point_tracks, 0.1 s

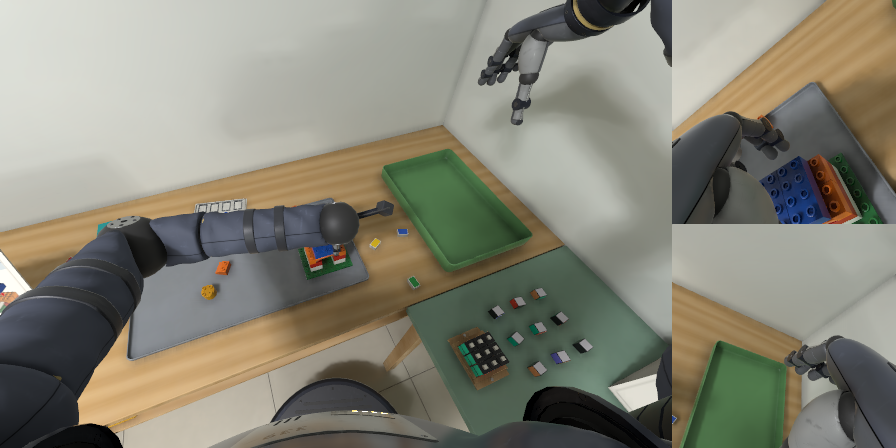R 266 -207 441, 0 59 81, -7 -80 59, 96, tips 15 -12 123, 21 106 124, 4 106 125, -13 107 122, -28 104 102. L -16 29 676, 2 58 81, 34 76 -55, 76, tips 15 -1 124, 23 -92 126, 6 -92 125, -10 -40 63, -22 -40 56. Camera 666, 0 -59 -81
0: (546.6, 2.2, 0.344)
1: (516.8, 115.2, 0.407)
2: (486.0, 77.1, 0.475)
3: (0.015, -0.012, 0.123)
4: (0.021, 0.106, 0.124)
5: (0.004, 0.106, 0.125)
6: (-0.013, 0.107, 0.122)
7: (-0.028, 0.104, 0.102)
10: (326.6, 203.5, 0.578)
11: (335.3, 250.5, 0.649)
12: (322.4, 219.9, 0.702)
13: (0.015, -0.001, 0.124)
14: (0.023, -0.092, 0.126)
15: (0.006, -0.092, 0.125)
16: (-0.010, -0.040, 0.063)
17: (-0.022, -0.040, 0.056)

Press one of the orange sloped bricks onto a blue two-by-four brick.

0: (546.7, 2.3, 0.344)
1: (516.7, 115.4, 0.406)
2: (486.1, 77.2, 0.475)
10: (326.4, 201.2, 0.571)
11: (335.2, 248.8, 0.643)
12: (322.3, 218.3, 0.695)
14: (0.023, -0.092, 0.125)
16: (-0.010, -0.041, 0.064)
17: (-0.022, -0.040, 0.058)
